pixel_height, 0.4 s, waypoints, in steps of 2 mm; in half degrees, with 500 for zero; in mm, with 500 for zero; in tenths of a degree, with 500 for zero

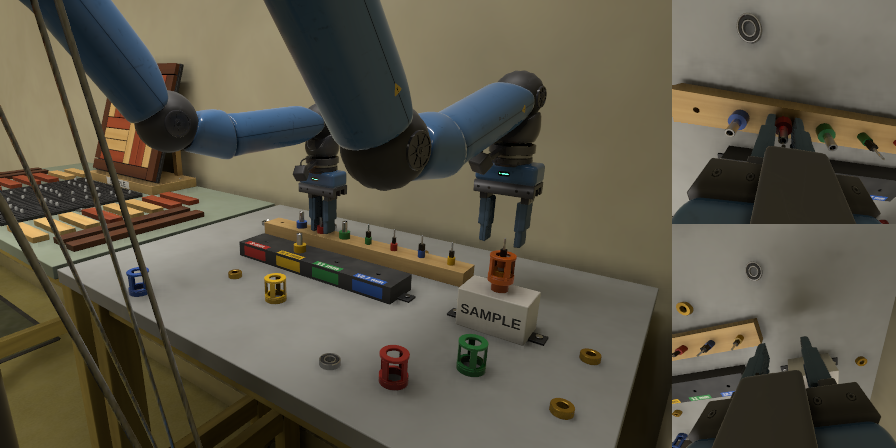R 277 251 743, 0 100 0, 79 0 -62, 46. L -28 310 979, 0 100 0, 79 0 -61, 25. Base. Camera 1203, 0 30 95, 100 0 0

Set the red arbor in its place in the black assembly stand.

R501234476500500500500 L322221451500500500475 B500500500
